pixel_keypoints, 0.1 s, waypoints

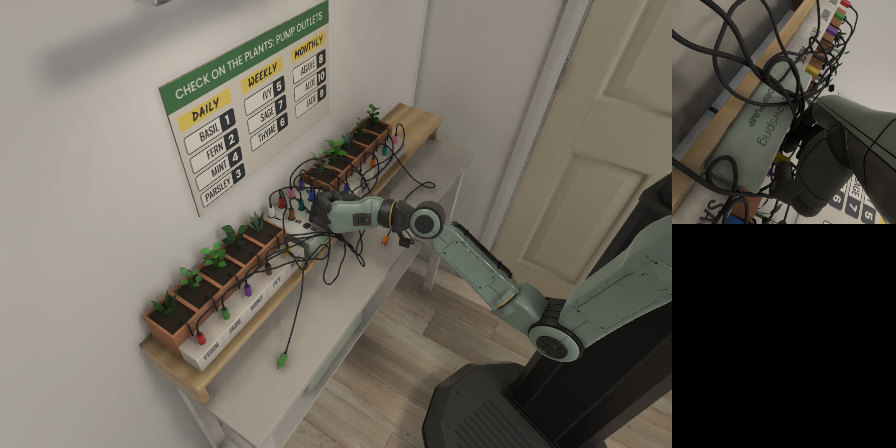R -29 -59 1051, -53 -48 69, -84 37 -38, 6, tips 22 39 129, 24 74 130, 8 52 89, -13 48 80. Base. Camera 884, 0 -70 -72

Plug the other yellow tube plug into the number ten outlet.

R520503486497462489486470486t500496500i499506500m500500501r500500500
